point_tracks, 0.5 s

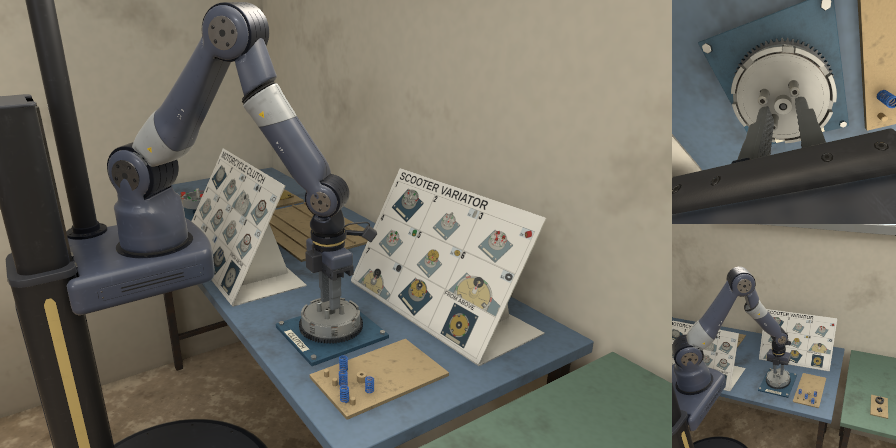R -12 154 1132, 2 93 37, 50 32 -81, 27. Base. Camera 639, -2 -93 -37
0: (327.8, 244.7, 1.087)
1: (323.7, 293.5, 1.151)
2: (335.0, 303.4, 1.113)
base: (0.000, 0.000, 0.000)

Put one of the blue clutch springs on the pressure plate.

0: (334.3, 248.1, 1.017)
1: (328.7, 299.6, 1.083)
2: (342.4, 311.4, 1.040)
